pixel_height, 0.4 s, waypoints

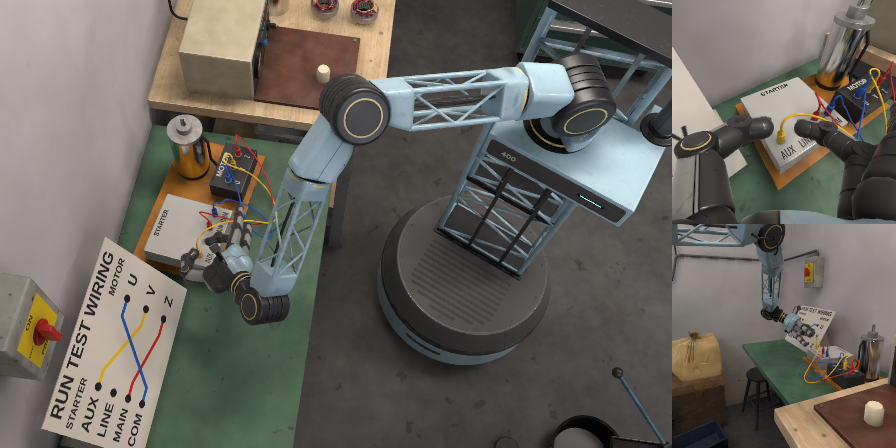R -227 1533 682, -60 43 68, 75 0 66, 23, tips 0 -24 158, 30 124 157, 0 22 160, -30 125 157. Base. Camera 1690, 6 90 44, 100 -6 0

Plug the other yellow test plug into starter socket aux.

R212242203496486494528t500484504i500500501m500515504r500499500 B500500499
